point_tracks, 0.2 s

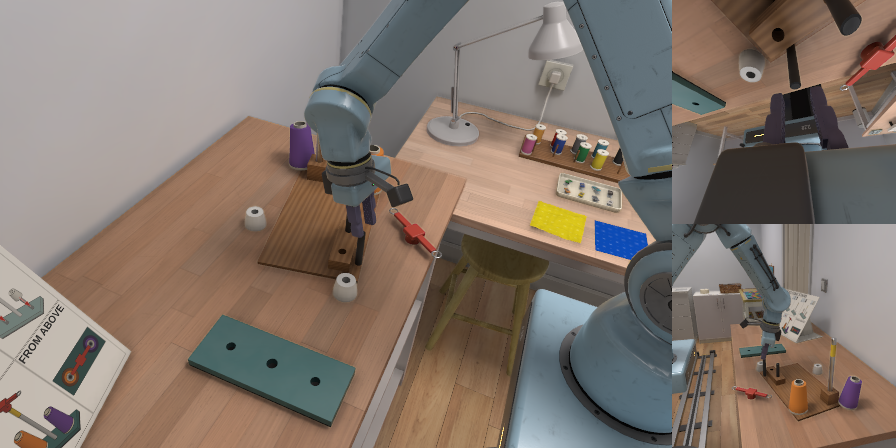R 35 5 747, 15 83 53, 56 -52 65, 27. Camera 587, 6 -76 -65
0: (347.6, 154.9, 0.683)
1: (349.8, 234.1, 0.732)
2: (366.0, 218.3, 0.762)

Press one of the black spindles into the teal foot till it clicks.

0: (348.3, 165.6, 0.698)
1: (350.5, 242.5, 0.747)
2: (366.2, 226.7, 0.778)
